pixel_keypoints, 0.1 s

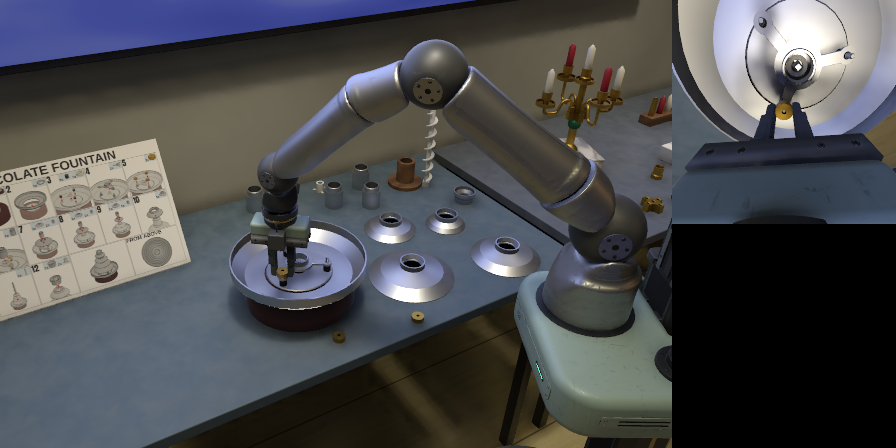R -109 92 1248, -1 84 55, 99 8 -11, 23. Base. Camera 874, 1 -84 -54

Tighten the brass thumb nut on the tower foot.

R444492499440561503453569495 B500500500
